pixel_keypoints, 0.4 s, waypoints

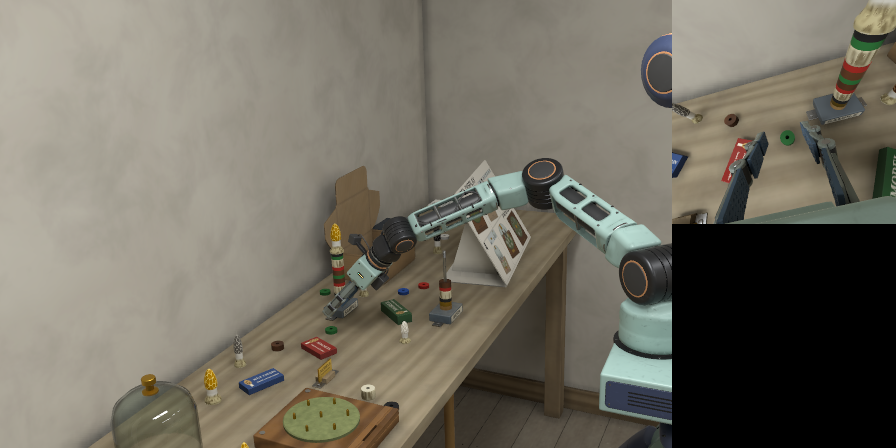R 3 205 1968, -52 64 57, 50 -31 81, 59. Base. Camera 891, -7 -95 -31

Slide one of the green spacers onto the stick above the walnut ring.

R521584504489633506502617503
